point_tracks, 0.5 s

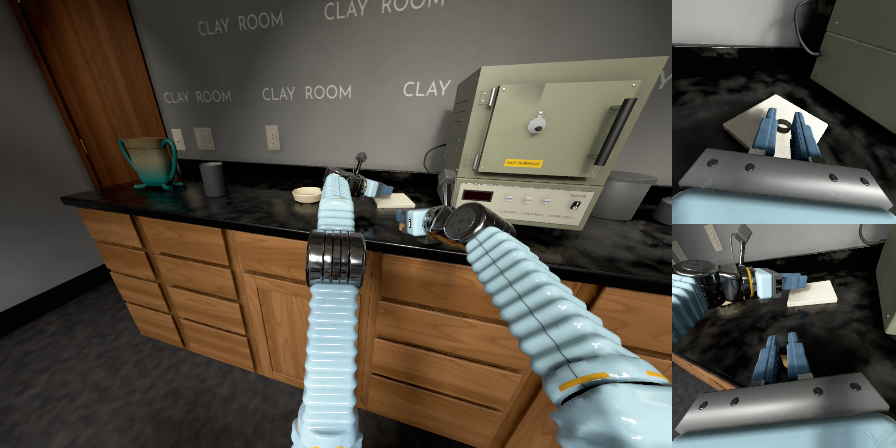R 172 -21 560, -21 -15 97, 98 -9 20, 15. L 173 -120 780, 79 0 61, 58 35 -74, 22. Camera 1173, 0 -91 -42
0: (434.4, 221.2, 0.444)
1: (397.4, 215.2, 0.556)
2: (410.2, 214.1, 0.563)
10: (359.9, 185.1, 0.706)
11: (389.3, 189.9, 0.764)
12: (380.3, 187.1, 0.796)

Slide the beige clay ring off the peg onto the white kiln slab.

0: (434.5, 221.3, 0.444)
1: (400.2, 215.0, 0.558)
2: (407.6, 214.3, 0.562)
10: (367.0, 189.4, 0.716)
11: (393.2, 193.1, 0.783)
12: (384.1, 190.6, 0.811)
